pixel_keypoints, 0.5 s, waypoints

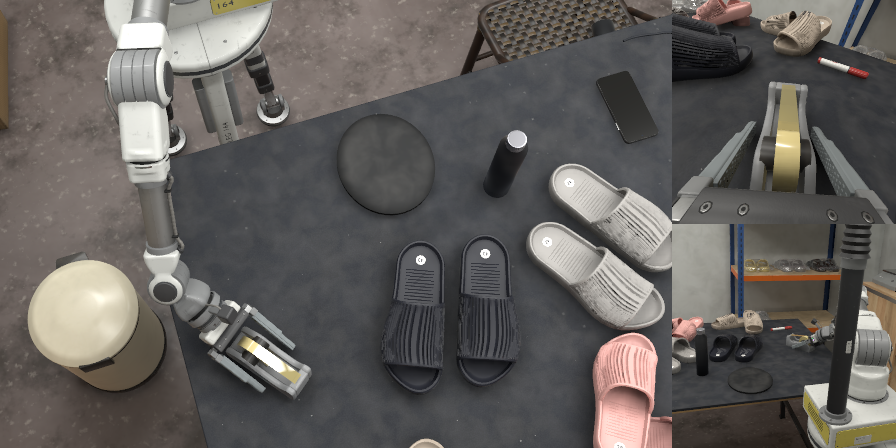R -112 249 1520, 69 63 35, -56 78 -29, 80. Camera 1529, 0 -35 -94

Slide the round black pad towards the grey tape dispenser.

R368606451438631455403707453
